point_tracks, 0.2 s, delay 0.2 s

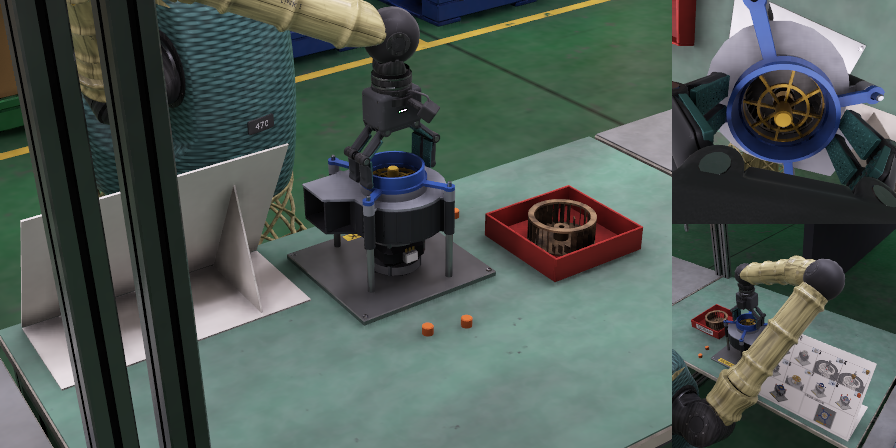R 92 -83 1798, 4 87 48, -83 30 -47, 112. Base. Camera 987, -4 -87 -49
0: (390.9, 102.5, 1.739)
1: (424.1, 160.4, 1.829)
2: (358.4, 183.0, 1.766)
base: (0.000, 0.000, 0.000)

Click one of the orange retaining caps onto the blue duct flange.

0: (391.0, 81.0, 1.721)
1: (424.6, 140.5, 1.810)
2: (358.2, 162.6, 1.748)
